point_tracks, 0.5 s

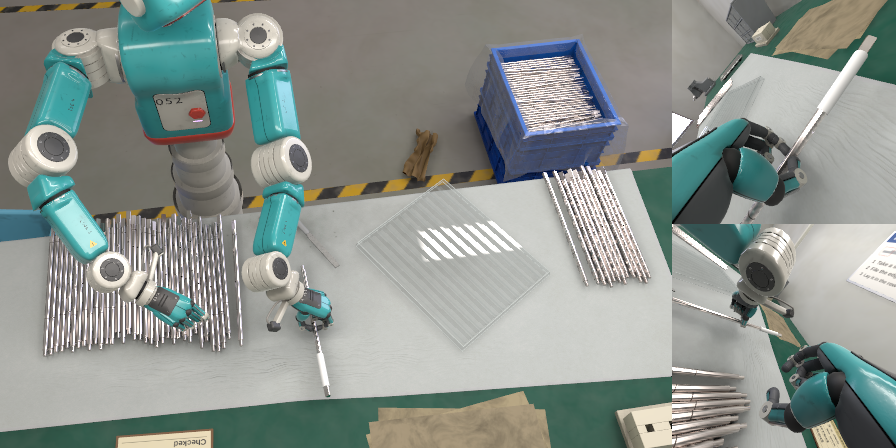R -226 151 1186, 40 46 79, 80 24 -55, 11, tips 11 16 72, 11 46 73, 4 29 50, -7 26 44, -14 26 39. L -34 181 1249, -2 68 73, -100 0 -2, 1, tips 14 -21 72, 12 -35 73, 4 -29 41, -7 -28 37, -14 -27 34. Camera 1181, 2 -53 -84
0: (153.5, 286.6, 1.091)
1: (191.0, 311.8, 1.194)
2: (204.0, 317.7, 1.178)
3: (0.011, 0.016, 0.072)
4: (0.011, 0.046, 0.073)
5: (0.004, 0.029, 0.050)
6: (-0.007, 0.026, 0.044)
7: (-0.014, 0.026, 0.039)
10: (315.0, 284.6, 1.162)
11: (309.1, 327.7, 1.249)
12: (321.2, 327.7, 1.250)
13: (0.014, -0.021, 0.072)
14: (0.012, -0.035, 0.073)
15: (0.004, -0.029, 0.041)
16: (-0.007, -0.028, 0.037)
17: (-0.014, -0.027, 0.034)

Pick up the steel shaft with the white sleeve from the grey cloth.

0: (153.4, 286.5, 1.091)
1: (190.8, 311.7, 1.195)
2: (203.9, 317.6, 1.178)
4: (0.011, 0.045, 0.073)
5: (0.004, 0.028, 0.049)
10: (305.2, 286.5, 1.149)
11: (300.1, 322.9, 1.245)
12: (311.7, 323.7, 1.245)
13: (0.013, -0.027, 0.070)
14: (0.013, -0.031, 0.071)
15: (0.004, -0.029, 0.043)
16: (-0.007, -0.028, 0.038)
